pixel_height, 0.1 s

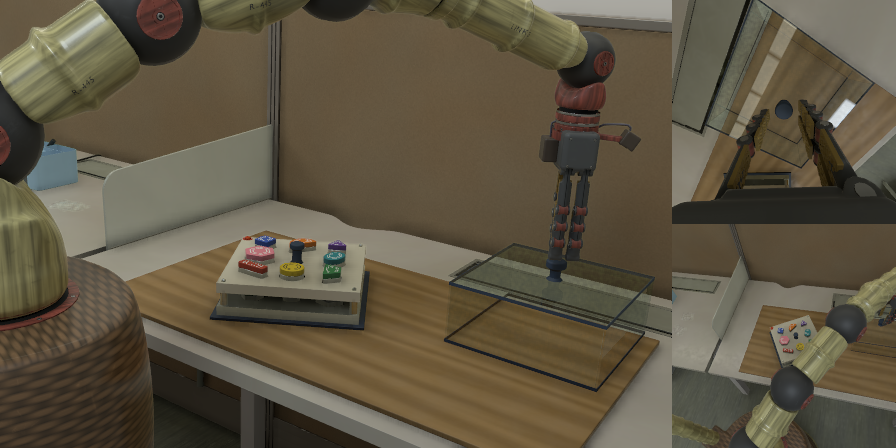R 364 389 1157, 0 100 0, -5 0 -100, 46. Base. Camera 564, 1 31 95, 100 -4 0

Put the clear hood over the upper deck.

R558243171500499500500 B500500500
